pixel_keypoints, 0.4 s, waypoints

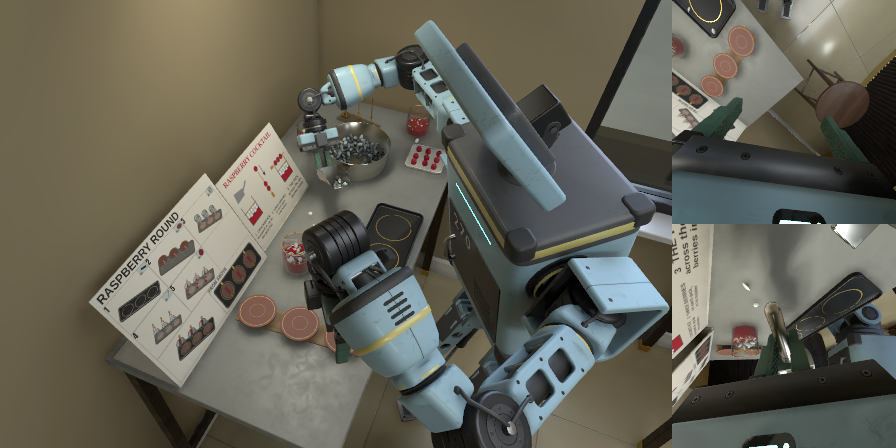R -30 -148 1457, 22 96 16, 94 -25 24, 15. L -3 165 829, -1 67 74, 21 72 -66, 110. Base. Camera 1970, 1 -68 -74

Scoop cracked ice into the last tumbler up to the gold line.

R480386505482447486489446482 L498584500 B500500500
